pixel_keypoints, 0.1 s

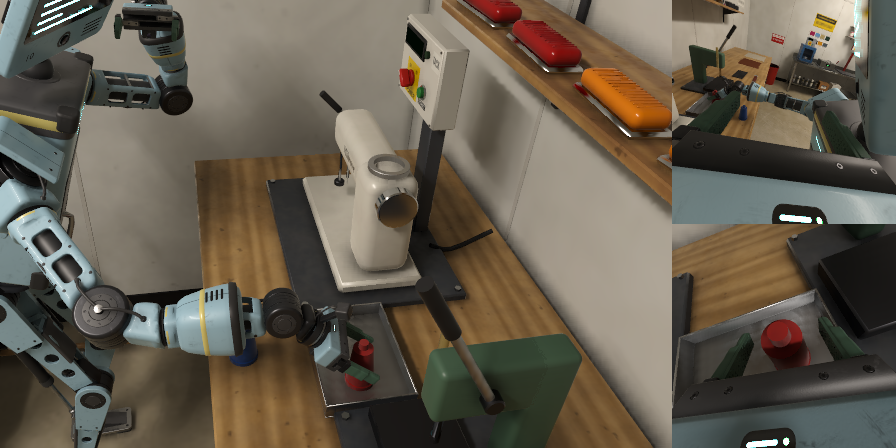R 64 262 1211, 77 48 41, 7 57 -82, 88. L -424 -424 1388, 17 63 -75, -98 2 -21, 110. Camera 953, 6 -81 -58

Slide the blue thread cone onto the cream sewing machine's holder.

R478656495
